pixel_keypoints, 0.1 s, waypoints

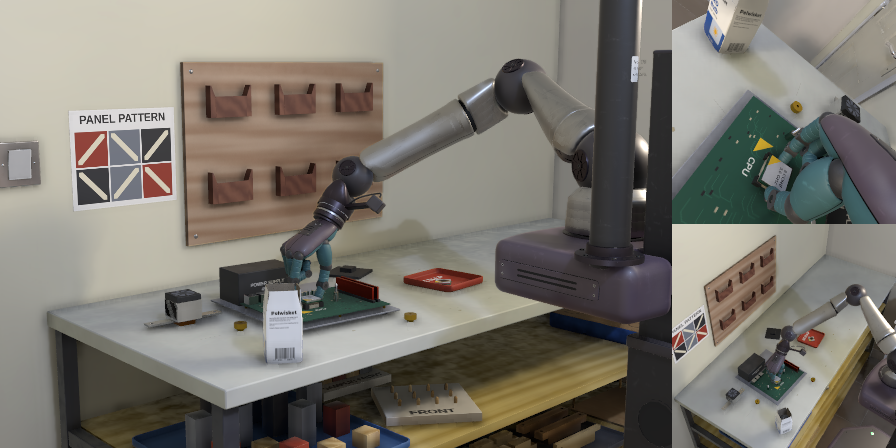R -50 128 1656, -1 99 16, -79 10 -61, 17, tips 16 25 124, 15 68 125, 7 45 63, -10 43 56, -22 42 51. Base. Camera 445, 0 -99 -17

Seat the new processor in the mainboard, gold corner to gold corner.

R471509500477605498466607503t501512497i502488497m500500500r500499500l500500500 B500500500
